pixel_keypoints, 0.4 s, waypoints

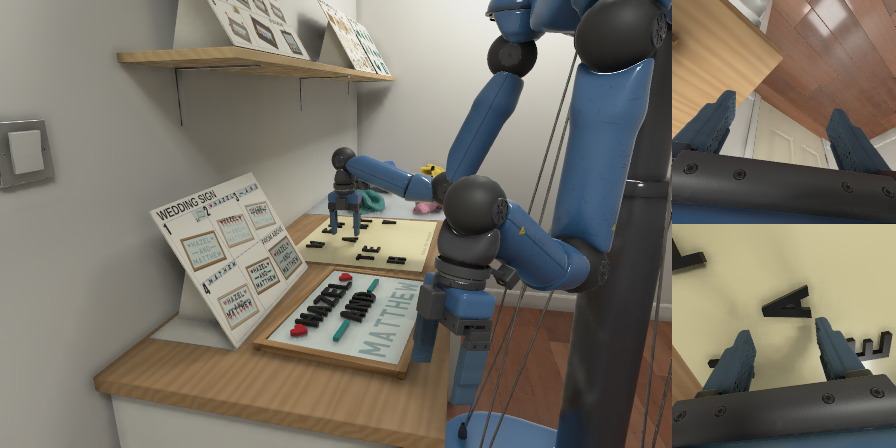R 30 22 1401, 3 96 27, 95 6 -31, 63. L 138 195 586, -15 98 16, 30 20 -93, 94. Base. Camera 463, -2 -96 -28

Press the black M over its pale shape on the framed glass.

R500439605489489601511491604 L621590500 B500500500
